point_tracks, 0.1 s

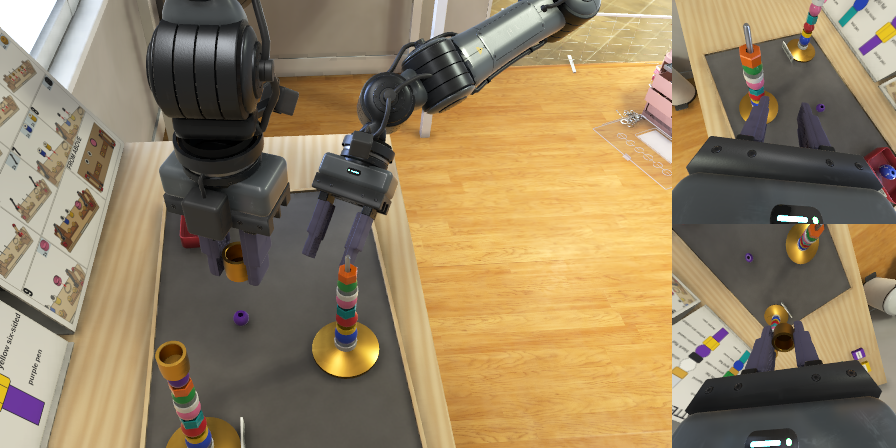R -92 36 602, 0 70 71, 95 22 -22, 29. L -8 39 816, -35 94 -6, -90 -32 30, 41. Base. Camera 738, 0 -70 -71
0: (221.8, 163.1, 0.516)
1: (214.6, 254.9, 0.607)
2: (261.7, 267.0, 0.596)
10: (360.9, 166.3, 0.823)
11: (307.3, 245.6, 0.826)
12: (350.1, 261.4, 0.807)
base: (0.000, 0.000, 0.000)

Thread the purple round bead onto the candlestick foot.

0: (221.9, 162.6, 0.516)
1: (228.4, 258.1, 0.604)
2: (247.8, 263.1, 0.599)
10: (342.9, 180.4, 0.858)
11: (291.5, 256.5, 0.860)
12: (332.3, 271.8, 0.841)
